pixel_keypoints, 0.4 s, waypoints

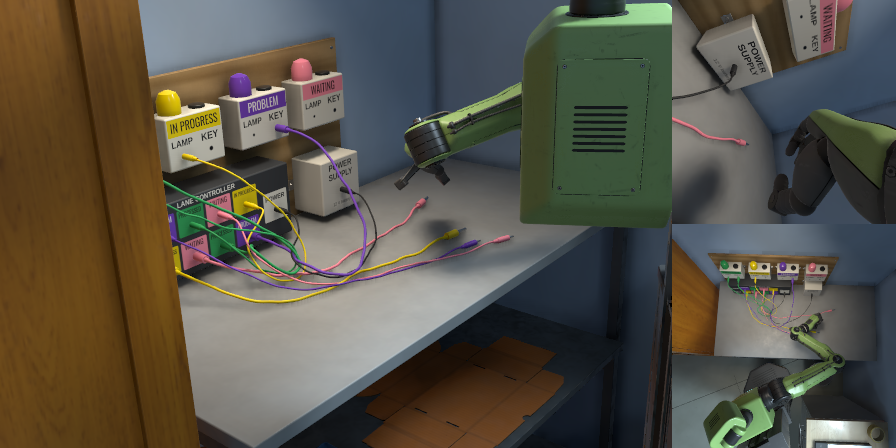R 203 -105 1658, 51 46 73, -43 -60 67, 16, tips 17 25 107, 17 69 108, 7 43 74, -10 40 66. Base. Camera 1455, -6 -93 -36

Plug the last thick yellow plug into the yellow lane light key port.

R588445499622496495606487498t500501500i500499500m500500499r500500500 B500500500
